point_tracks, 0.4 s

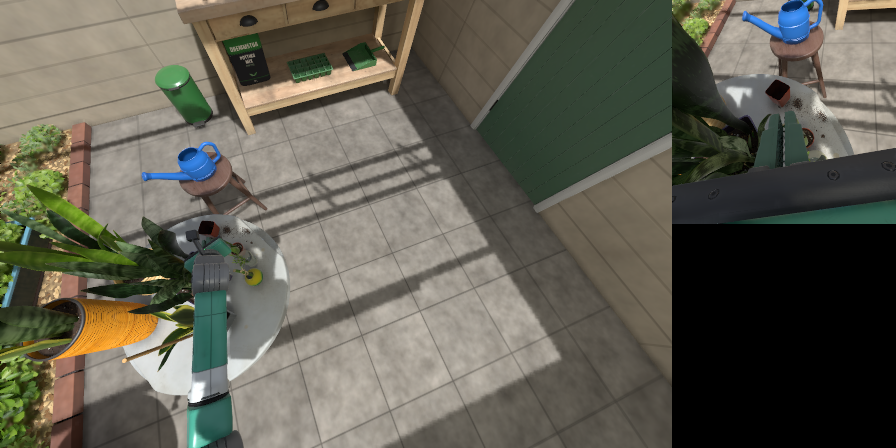R -405 58 705, -50 -32 81, 76 -60 23, 4. Camera 1524, 0 -36 -93
0: (208.0, 258.3, 0.608)
1: (203.0, 243.9, 0.702)
2: (209.9, 239.0, 0.708)

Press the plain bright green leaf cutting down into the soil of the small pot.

0: (208.1, 258.4, 0.608)
1: (203.3, 243.7, 0.703)
2: (211.1, 238.5, 0.709)
